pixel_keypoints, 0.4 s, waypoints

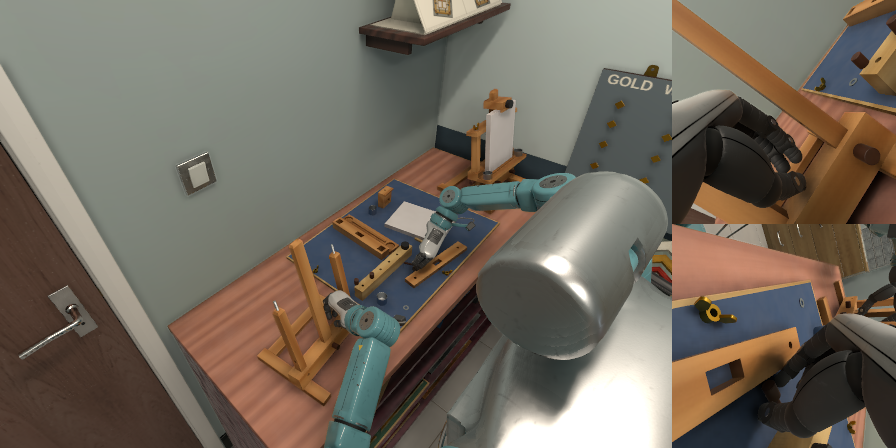R 248 120 1201, -31 61 73, -43 59 -68, 11, tips 15 28 125, 15 65 126, 6 43 75. L -3 240 1004, -24 58 78, 51 76 -40, 8, tips 15 -35 124, 23 -58 125, 6 -58 125. Base. Camera 1696, -6 -77 -64

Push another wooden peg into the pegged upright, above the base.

R600524498582554496580561502t500503500i500498500m500500500 L510611502502650500494632503t502505501i501500500m500500501 B499500500
